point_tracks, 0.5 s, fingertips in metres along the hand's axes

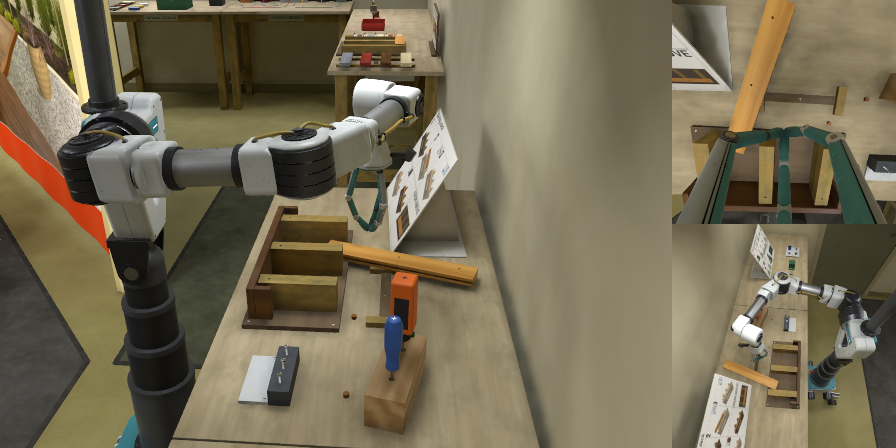R 77 4 1440, 0 90 44, -52 37 -77, 0, tips 0 -6 199, 5 3 200, -4 3 200. Base. Camera 815, -2 -89 -45
0: (370.6, 175.2, 1.387)
1: (371.3, 223.1, 1.448)
2: (367.0, 226.4, 1.432)
3 thumb: (0.000, -0.006, 0.199)
4 index: (0.005, 0.003, 0.200)
5 middle: (-0.004, 0.003, 0.200)
base: (0.000, 0.000, 0.000)

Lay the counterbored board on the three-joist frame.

0: (370.5, 189.0, 1.402)
1: (371.2, 235.9, 1.462)
2: (366.9, 239.3, 1.447)
3 thumb: (0.000, -0.002, 0.198)
4 index: (0.000, 0.000, 0.198)
5 middle: (0.002, -0.001, 0.198)
